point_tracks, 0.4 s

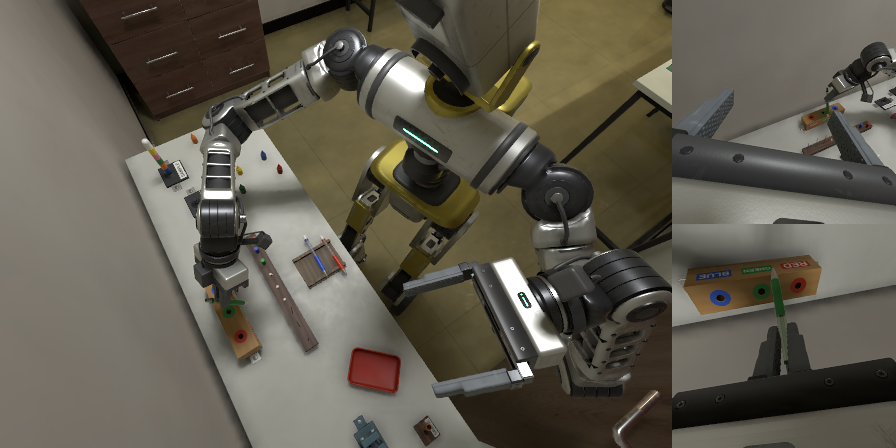R -232 152 660, -18 77 61, 71 53 -46, 9. L 106 127 376, -94 30 17, -11 -73 68, 110. Base. Camera 1634, 3 -43 -90
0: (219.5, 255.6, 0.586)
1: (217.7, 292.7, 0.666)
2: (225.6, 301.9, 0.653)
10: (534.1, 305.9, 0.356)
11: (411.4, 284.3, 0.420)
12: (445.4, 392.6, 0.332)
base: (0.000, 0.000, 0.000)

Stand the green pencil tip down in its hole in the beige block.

0: (216.1, 264.8, 0.601)
1: (207.5, 306.1, 0.665)
2: (215.6, 310.4, 0.662)
